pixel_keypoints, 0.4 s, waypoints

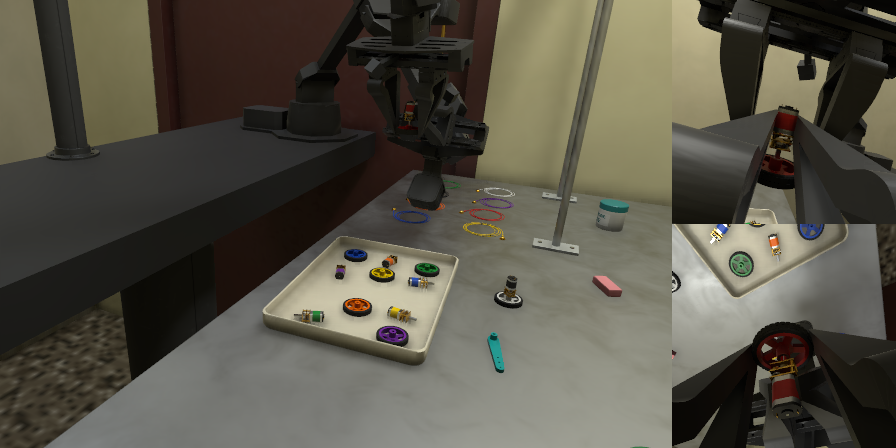R 95 -128 632, 12 83 54, -83 -22 52, 33. L 99 -143 632, -48 -8 -87, -84 -22 49, 11. Camera 296, 4 -94 -35

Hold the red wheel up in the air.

R568206500588353504558349496 L602370501567337498582340506
